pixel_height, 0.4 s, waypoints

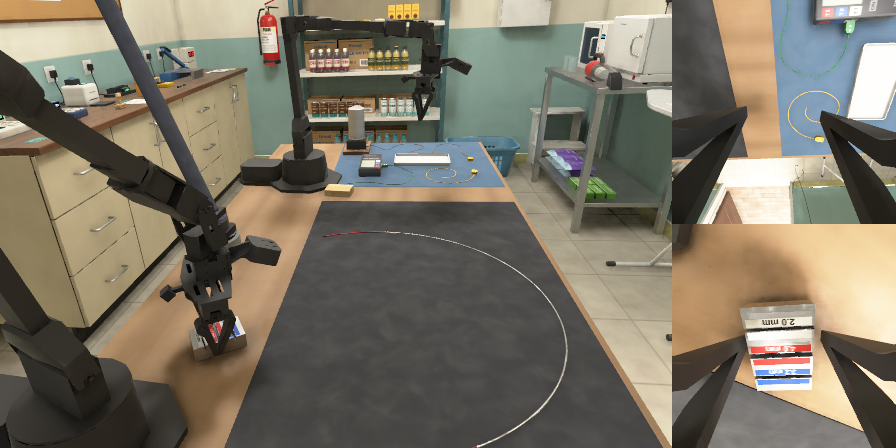R -203 433 563, 0 100 -2, -42 2 91, 66. L 218 252 1230, -2 100 0, 23 1 97, 66. Camera 450, -2 42 91, 100 4 0

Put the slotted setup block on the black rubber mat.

R214335015500500500475 L422112198
